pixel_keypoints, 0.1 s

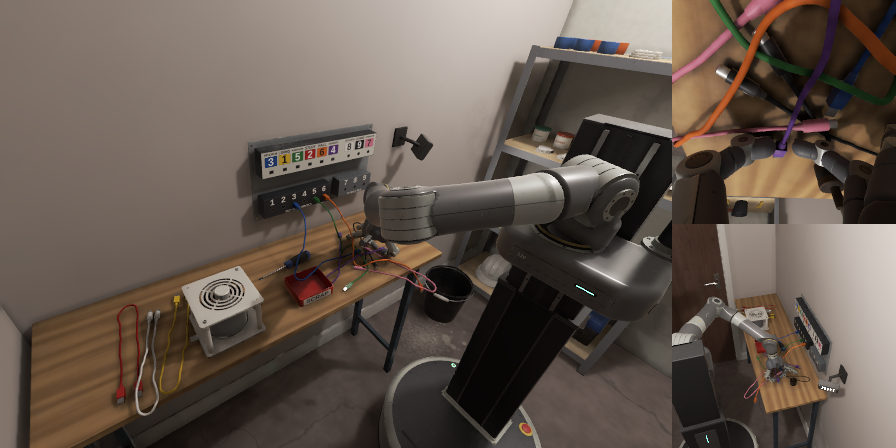R 162 99 1207, 10 66 75, -72 -47 51, 19, tips 0 -23 158, 30 125 157, 0 20 160, -30 125 156. Base. Camera 1562, 7 -83 -55

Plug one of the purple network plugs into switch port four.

R542507499545541502539535497t500500500i500500500m500500500r500501499 B500500500
